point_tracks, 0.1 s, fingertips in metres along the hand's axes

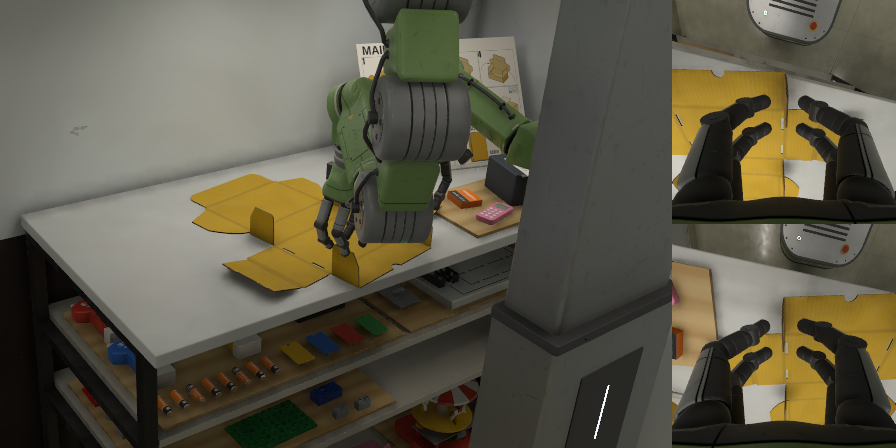R 164 -39 1747, -9 90 43, -64 27 -72, 30, tips 18 -23 147, 18 23 147, -18 23 147, -18 -23 147. L 18 29 1590, -6 88 48, -65 33 -68, 30, tips 18 23 147, 18 -23 146, -18 -23 146, -18 23 146. Base. Camera 826, 8 -89 -45
0: (429.2, 143.8, 1.696)
1: (427.8, 199.2, 1.765)
2: (412.9, 205.9, 1.729)
3 thumb: (0.018, -0.023, 0.147)
4 index: (0.018, 0.023, 0.147)
5 middle: (-0.018, 0.023, 0.147)
6 ring: (-0.018, -0.023, 0.147)
10: (349.7, 177.7, 1.532)
11: (336.0, 244.6, 1.573)
12: (354.4, 234.8, 1.607)
13 thumb: (0.018, 0.023, 0.147)
14 index: (0.018, -0.023, 0.146)
15 middle: (-0.018, -0.023, 0.146)
16 ring: (-0.018, 0.023, 0.146)
base: (0.000, 0.000, 0.000)

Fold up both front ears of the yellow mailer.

0: (427.1, 153.0, 1.701)
1: (427.2, 206.8, 1.773)
2: (412.2, 214.4, 1.738)
10: (350.8, 186.6, 1.542)
11: (335.8, 253.4, 1.579)
12: (353.8, 244.3, 1.614)
13 thumb: (0.018, 0.023, 0.146)
